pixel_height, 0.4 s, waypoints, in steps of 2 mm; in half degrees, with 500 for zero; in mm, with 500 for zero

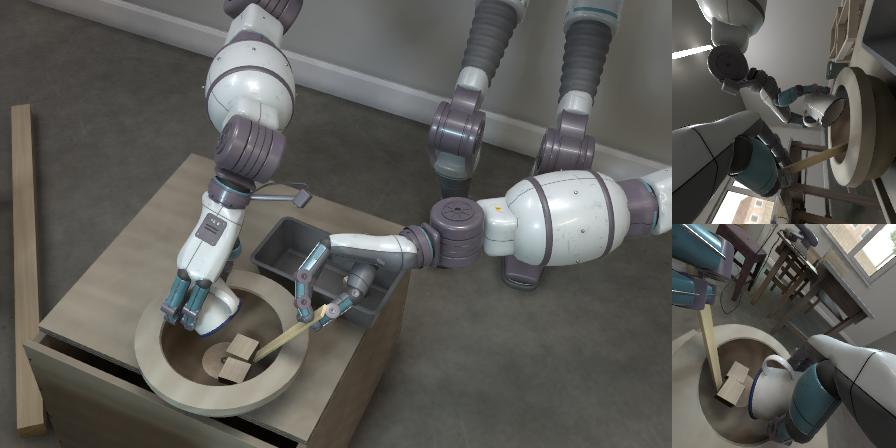R -156 1005 816, -16 99 6, -46 -2 -89, 74, tips 21 10 153, 30 106 155, 6 104 154. L 14 938 736, -50 39 -77, 83 46 -30, 0, tips 22 -47 153, 30 -68 154, 7 -66 154. Camera 1483, 4 71 70, 100 -5 0

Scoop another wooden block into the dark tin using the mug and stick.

R212314221503500506485t501529497i500481499m501491498 L315322266505500510500t500479492i499512495m500508496
